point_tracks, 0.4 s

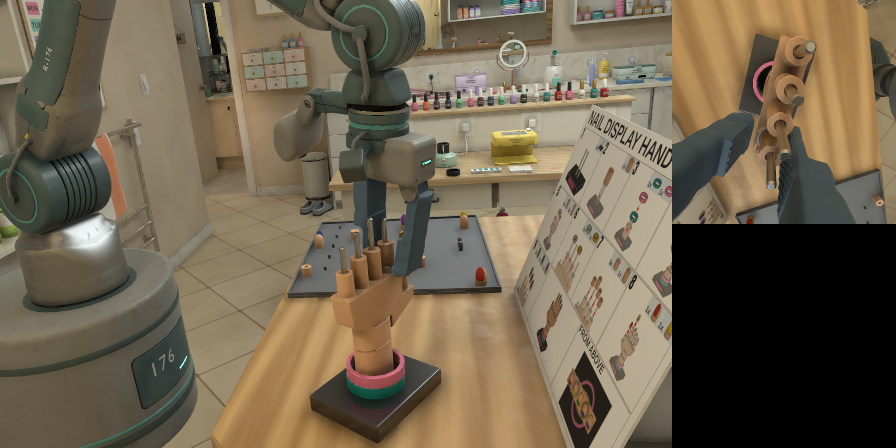R 49 39 631, 2 92 38, -75 -24 62, 29. Camera 1291, -10 -94 -33
0: (377.6, 156.3, 0.585)
1: (394.5, 262.7, 0.616)
2: (360.5, 251.0, 0.646)

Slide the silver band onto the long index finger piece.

0: (369.0, 128.7, 0.581)
1: (391.1, 237.2, 0.608)
2: (357.1, 228.5, 0.639)
